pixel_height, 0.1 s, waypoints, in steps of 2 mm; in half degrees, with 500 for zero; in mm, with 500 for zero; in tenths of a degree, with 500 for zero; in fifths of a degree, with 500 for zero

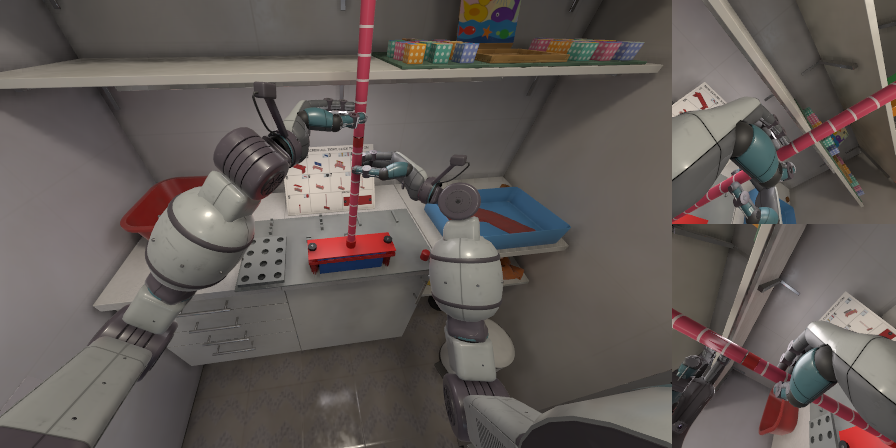R 61 277 531, -100 0 4, 4 1 100, 18, tips 22 38 153, 31 76 155, 6 78 154. L 35 145 506, 93 1 38, 38 0 -93, 33, tips 21 -32 153, 30 -85 155, 6 -86 155. Base. Head -8 42. Camera 1551, 0 67 74, 100 0 0

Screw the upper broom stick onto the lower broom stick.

R358166635500499499486t500533487i499477491m500490496 L363112703500501500497t500500500i500502500m500504499 B500500500 E502500
